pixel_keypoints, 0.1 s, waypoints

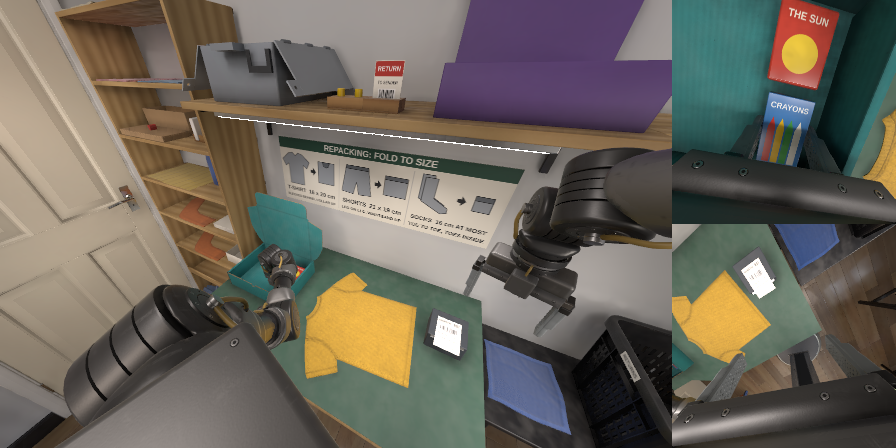R 320 161 432, 0 83 56, 70 40 -59, 110. L -225 276 965, 7 75 66, 89 25 -38, 54. Base. Head 46 34. Camera 796, 0 -83 -56

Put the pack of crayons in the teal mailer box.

R694555501 L441571501453598505441591500 E498500
